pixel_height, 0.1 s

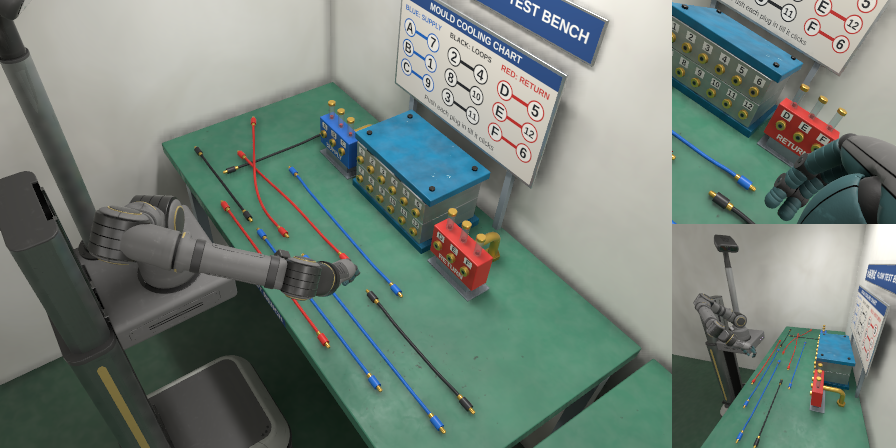R -3 961 757, -11 95 29, 84 -7 54, 15, tips 13 27 103, 19 54 105, 5 55 104. Base. Camera 1190, 0 72 69, 100 0 0

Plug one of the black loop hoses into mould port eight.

R350287180507500502512t499492502i501505501m500504502 B500500500
